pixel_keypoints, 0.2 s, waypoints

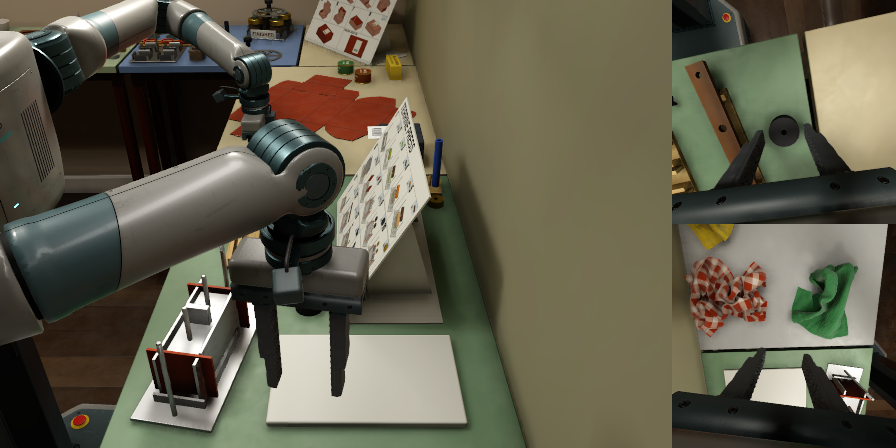R -33 168 682, 1 84 54, -98 -9 17, 60. L -184 -125 1524, 1 84 54, 6 -54 84, 64. Base. Camera 758, -1 -84 -54

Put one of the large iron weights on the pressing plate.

R464599500 L421362504 B500500500
